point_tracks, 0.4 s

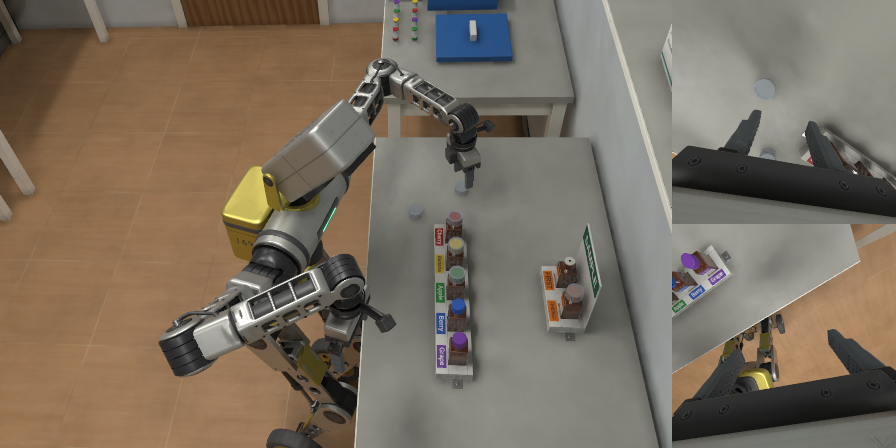R 28 222 1310, 8 64 76, -38 73 -57, 110. L 346 -131 1856, 14 62 77, 31 71 -63, 59. Base. Camera 1469, -8 -64 -76
0: (345.8, 304.4, 1.218)
1: (361.8, 311.6, 1.347)
2: (337.2, 367.7, 1.273)
10: (462.2, 143.0, 1.764)
11: (468.6, 184.4, 1.831)
12: (456.2, 165.0, 1.881)
base: (0.000, 0.000, 0.000)

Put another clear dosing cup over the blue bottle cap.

0: (345.9, 304.4, 1.218)
1: (361.9, 311.8, 1.347)
2: (337.3, 367.8, 1.273)
10: (464.5, 144.8, 1.831)
11: (467.9, 185.5, 1.897)
12: (455.8, 166.7, 1.947)
